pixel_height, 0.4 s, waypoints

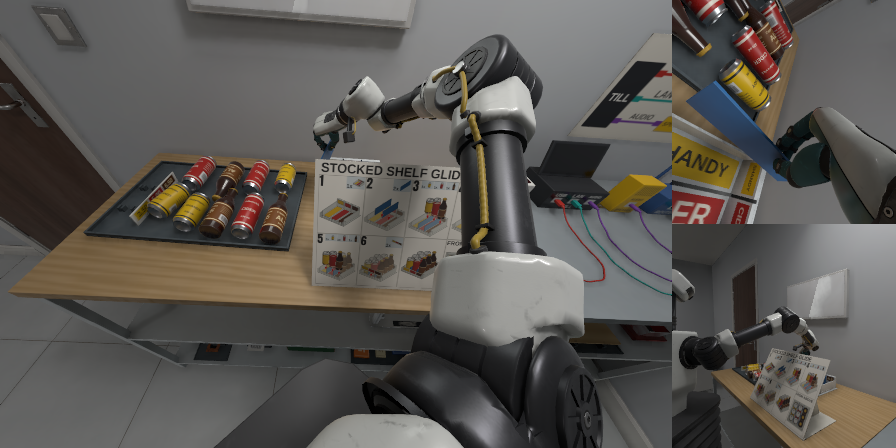R -7 372 692, 9 91 41, -98 0 21, 0, tips 14 39 124, 23 53 126, 6 53 125, -10 43 56, -22 42 51. Base. Head -40 43. Camera 516, 4 73 68, 100 -6 0

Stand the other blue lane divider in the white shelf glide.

R344151141492475509500t500513495i499493498m499494497r500500500l501500500 B500500500 E501500
